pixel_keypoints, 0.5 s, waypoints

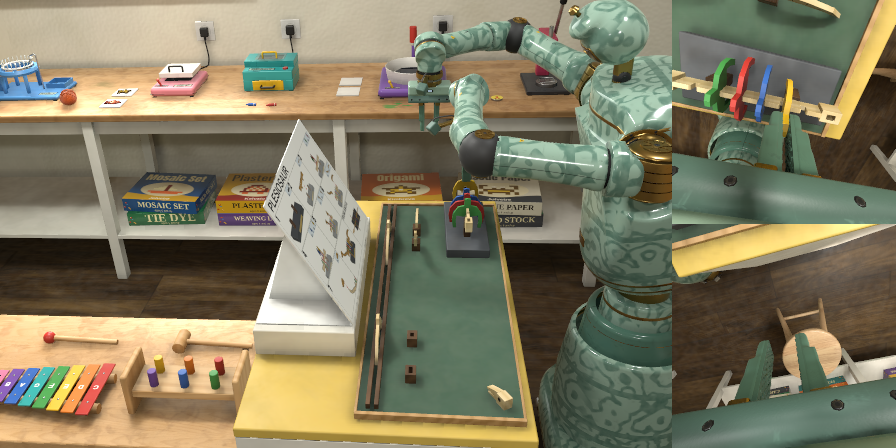R 252 -266 1962, 5 87 49, -99 -1 12, 24. L 318 -119 1765, 6 87 49, 10 -49 87, 5. Base. Camera 927, -5 -87 -49

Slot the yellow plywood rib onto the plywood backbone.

R592289500 L630362500628427499629432502 B500500500
